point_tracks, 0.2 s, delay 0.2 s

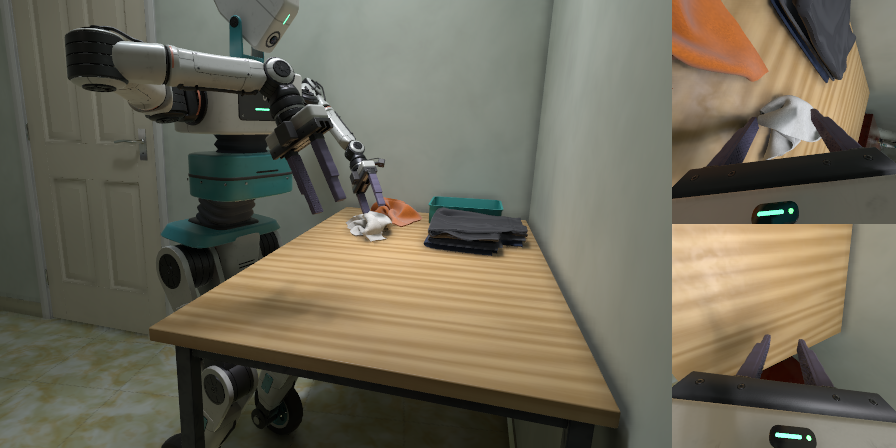R -17 -42 830, 39 92 -10, 71 -37 -61, 50. L 130 -42 1489, 24 85 -47, 28 -52 -81, 98. Base. Camera 1120, 2 -98 -22
0: (301.4, 142.3, 0.842)
1: (313.2, 207.5, 0.852)
2: (339.4, 192.6, 0.809)
10: (364.2, 181.4, 1.545)
11: (380.4, 200.4, 1.441)
12: (368.1, 219.7, 1.537)
base: (0.000, 0.000, 0.000)

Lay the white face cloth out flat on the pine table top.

0: (301.3, 142.2, 0.842)
1: (313.1, 207.4, 0.852)
2: (339.3, 192.5, 0.809)
10: (363.7, 177.4, 1.554)
11: (378.0, 198.8, 1.464)
12: (369.3, 212.8, 1.532)
